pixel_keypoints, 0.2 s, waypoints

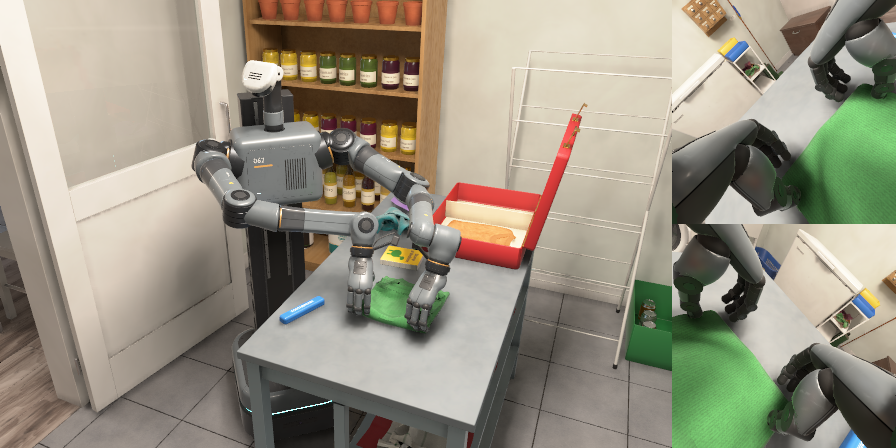R 81 222 1597, 4 81 59, -18 59 -79, 36, tips 17 21 123, 26 73 124, 6 73 124, -15 73 121. L 227 249 1531, 12 82 55, 62 -50 61, 36, tips 17 -21 124, 26 -73 125, 6 -73 125, -15 -73 121. Base. Camera 1748, -2 -90 -44

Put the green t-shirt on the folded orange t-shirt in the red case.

R528572499529609501525633497t500498500i500502500m500502500r500501500 L581589500589631502577652498t500502500i500499500m500498500r500498500 B500500500
